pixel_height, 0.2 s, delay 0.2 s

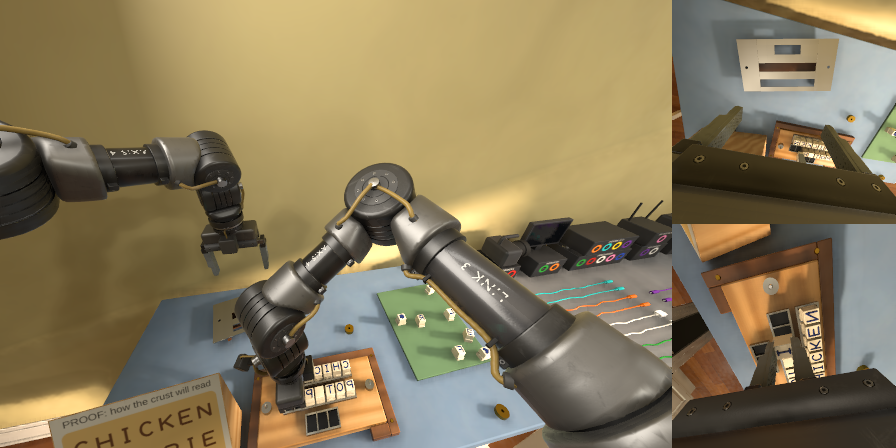R -85 573 218, 4 100 5, -19 -4 98, 21. L -240 396 421, 0 100 0, 98 0 19, 110. Base. Camera 659, 0 54 84, 100 0 0

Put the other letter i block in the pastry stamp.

R297394065500500500479 L240265263 B500500500
